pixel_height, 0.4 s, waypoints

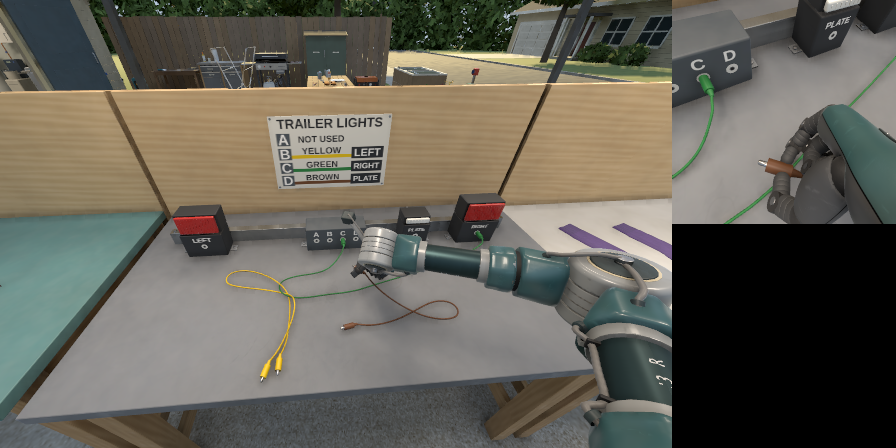R 64 520 465, -42 89 16, 70 21 68, 2, tips 18 34 106, 18 57 108, 7 45 63, -10 42 56, -22 42 51. Base. Camera 591, 0 60 80, 100 0 0

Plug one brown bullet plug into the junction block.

R358254056494550509498t500505497i501493496m500500500r500499500l500500500 B500500500
